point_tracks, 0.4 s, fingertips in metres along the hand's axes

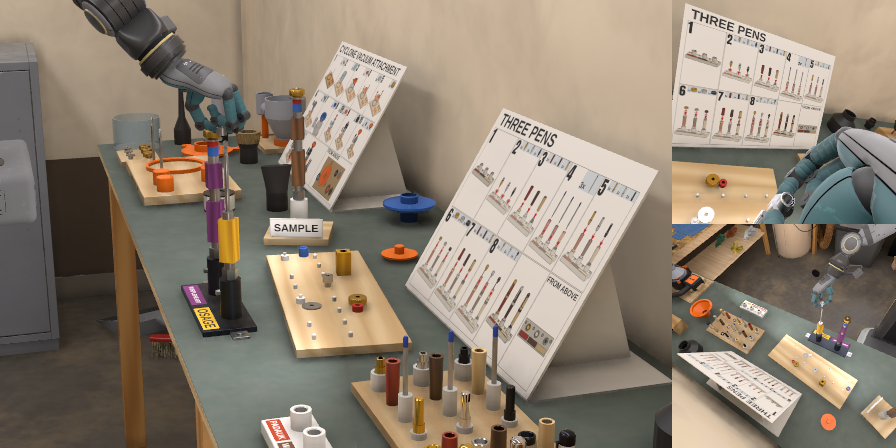R -147 -118 1476, 17 83 53, 89 9 -44, 5, tips 15 25 91, 15 49 92, 6 37 57. Base. Camera 1339, -1 -96 -28
0: (201.9, 50.7, 1.412)
1: (215.6, 133.1, 1.481)
2: (231.6, 134.3, 1.470)
3 thumb: (0.015, 0.025, 0.091)
4 index: (0.015, 0.049, 0.092)
5 middle: (0.006, 0.037, 0.057)
base: (0.000, 0.000, 0.000)

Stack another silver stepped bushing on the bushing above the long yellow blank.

0: (205.1, 57.1, 1.419)
1: (219.8, 138.9, 1.487)
2: (233.3, 139.9, 1.478)
3 thumb: (0.015, 0.028, 0.089)
4 index: (0.015, 0.046, 0.091)
5 middle: (0.006, 0.037, 0.058)
